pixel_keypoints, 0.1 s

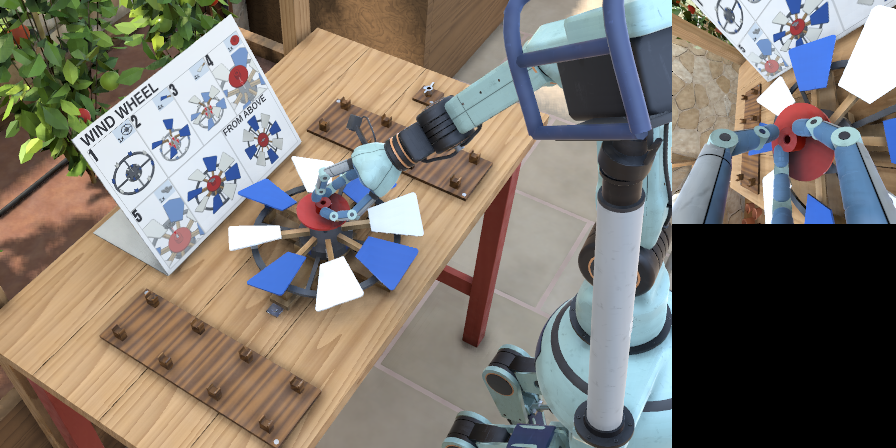R -22 -40 1391, -80 48 37, 59 46 67, 21, tips 0 -15 143, 19 8 145, -19 7 145. Base. Camera 1157, -2 -66 -75

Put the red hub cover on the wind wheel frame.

R543417502483463507492473500t500500500i491498497m509499496
